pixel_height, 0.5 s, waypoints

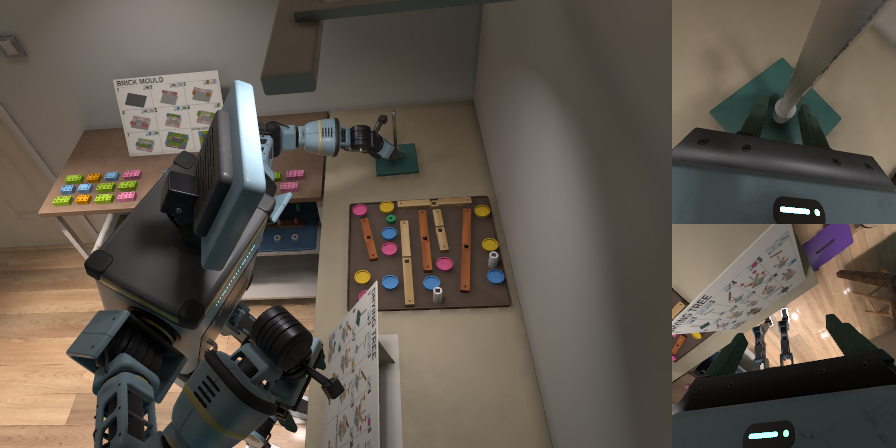R -164 871 367, 0 100 0, -40 0 -92, 110. L 61 1224 1391, 55 71 43, 60 2 -80, 43. Base. Camera 1274, -9 75 66, 99 12 0

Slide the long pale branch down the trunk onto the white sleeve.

R305393403 L391149068500500500500
